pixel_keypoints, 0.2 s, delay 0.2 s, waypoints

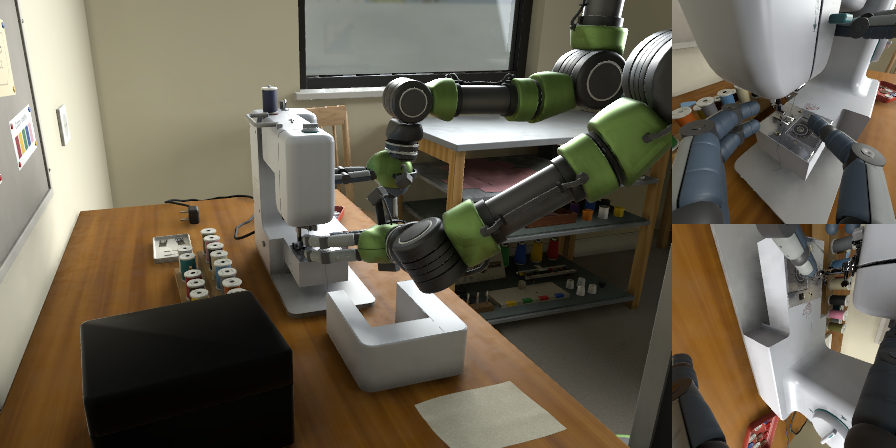R 22 -8 1002, -67 74 5, -68 -59 -43, 126, tips 0 -103 127, 12 104 128, -12 102 129. L -18 29 893, -80 1 59, 59 -17 79, 53, tips 0 35 146, 12 -34 147, -12 -34 147. Base. Camera 433, 0 -94 -34

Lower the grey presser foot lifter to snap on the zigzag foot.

R554415497536522498482451497t500500500i500498501m500500500 L551527500500519498475532502t500500500i500500500m500500500 B500500500
